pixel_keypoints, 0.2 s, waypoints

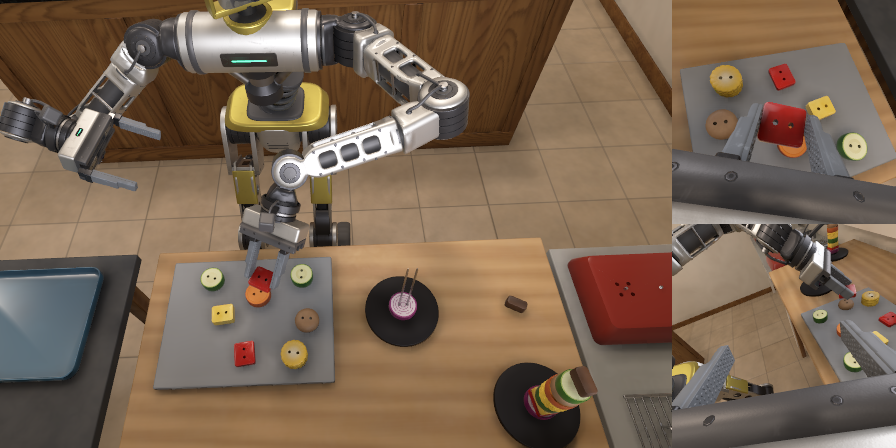R -360 -122 807, 94 28 19, -16 86 -48, 110. L -137 97 806, -27 92 28, -91 -35 25, 44. Camera 1732, -3 -53 -85

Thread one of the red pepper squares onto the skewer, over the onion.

R239371499319361500293444500 L468469484442555480471569485
